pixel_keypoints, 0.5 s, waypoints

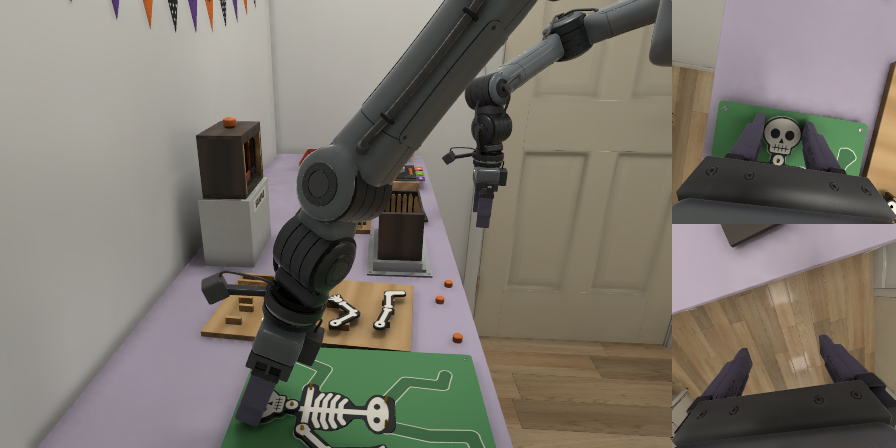R 347 -23 1170, 0 93 37, 19 -36 91, 94. L -97 207 594, -36 86 37, 10 -36 93, 52. Base. Camera 441, -1 -93 -37

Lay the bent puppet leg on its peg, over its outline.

L452631497428715504411784488 B500500500
